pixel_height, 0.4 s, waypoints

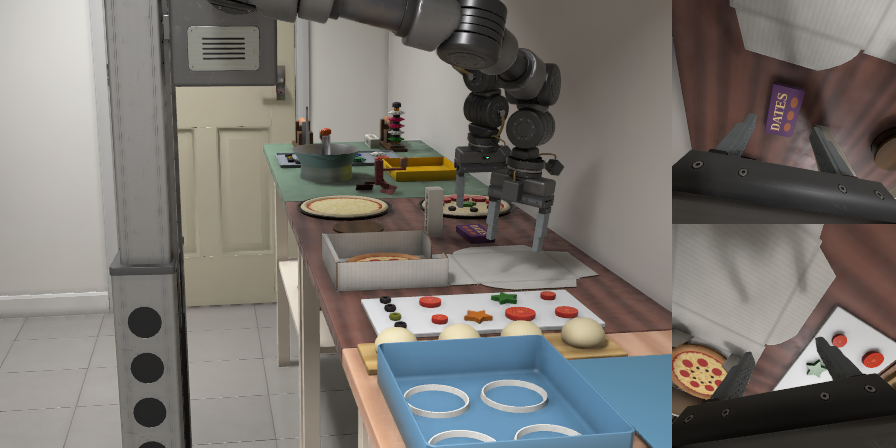R 330 445 1614, -10 100 0, 76 7 -64, 85. L 316 451 1952, -2 99 11, -98 0 -17, 75. Base. Camera 539, 0 25 97, 100 0 0

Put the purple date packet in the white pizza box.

R514238093 L477214055500500499500 B500500500
